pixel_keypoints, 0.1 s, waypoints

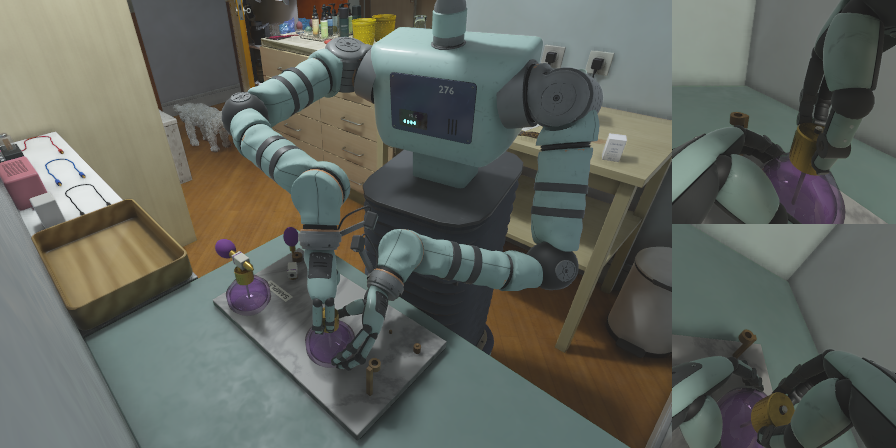R -12 149 649, 5 80 59, -11 59 -80, 25, tips 11 18 104, 18 56 106, 3 55 105. L -4 195 677, -80 58 15, -24 -54 80, 76, tips 12 11 103, 18 -77 106, 4 -78 106. Base. Camera 591, -4 -82 -57

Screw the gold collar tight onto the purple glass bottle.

R487553500499632483485646516t504520495i499486496m500492497 L555614498491647492502705508t500473503i499519499m501510500 B500500500
